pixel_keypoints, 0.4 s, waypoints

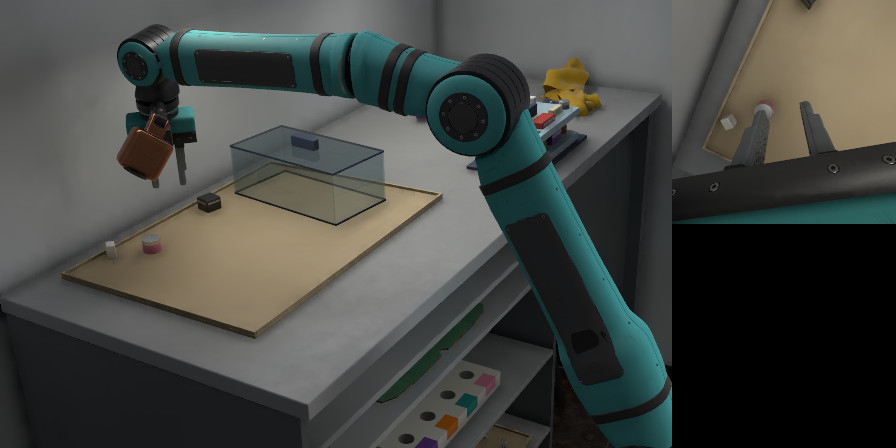R -287 -79 1690, 4 85 53, 98 -13 14, 35. Base. Camera 735, -6 -91 -41

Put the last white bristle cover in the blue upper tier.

R263407489257503489289494492
